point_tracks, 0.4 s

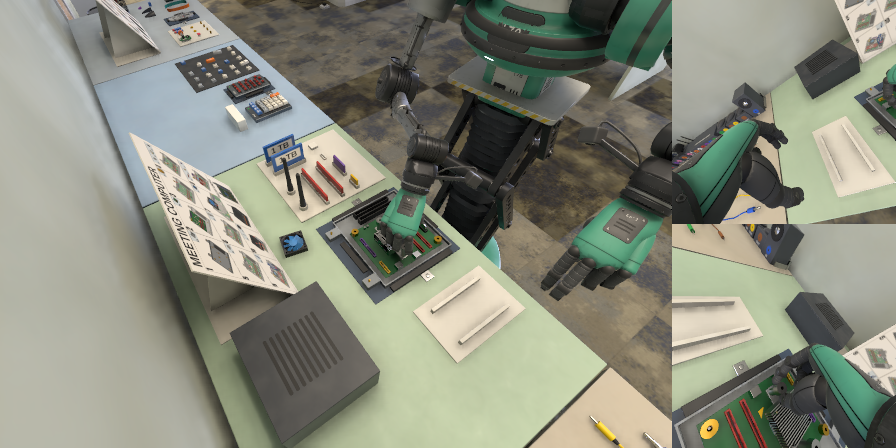R 156 51 775, 5 61 79, -46 71 -53, 0, tips 4 36 124, 27 54 124, 7 45 69, -10 42 62, -21 41 56. L 361 74 542, 4 61 79, 73 -56 39, 68, tips 16 -5 125, 23 -88 126, 6 -89 126, -10 -40 66, -21 -39 59. Base. Camera 703, -5 -61 -79
0: (410.7, 211.4, 0.681)
1: (405.8, 242.3, 0.781)
2: (402.6, 249.0, 0.770)
3: (0.004, 0.036, 0.124)
4: (0.027, 0.054, 0.124)
5: (0.007, 0.045, 0.069)
6: (-0.010, 0.042, 0.062)
7: (-0.021, 0.041, 0.056)
10: (609.4, 223.8, 0.447)
11: (577.5, 253.7, 0.560)
12: (550.9, 288.0, 0.525)
13: (0.016, -0.005, 0.125)
14: (0.023, -0.088, 0.126)
15: (0.006, -0.089, 0.126)
16: (-0.010, -0.040, 0.066)
17: (-0.021, -0.039, 0.059)
base: (0.000, 0.000, 0.000)

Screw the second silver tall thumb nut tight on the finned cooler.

0: (410.8, 211.6, 0.681)
1: (405.9, 242.5, 0.780)
2: (402.7, 249.1, 0.770)
3: (0.014, 0.043, 0.123)
4: (0.021, 0.048, 0.122)
5: (0.007, 0.045, 0.068)
10: (609.5, 224.0, 0.447)
11: (577.5, 253.9, 0.559)
12: (550.9, 288.1, 0.525)
13: (0.015, -0.005, 0.125)
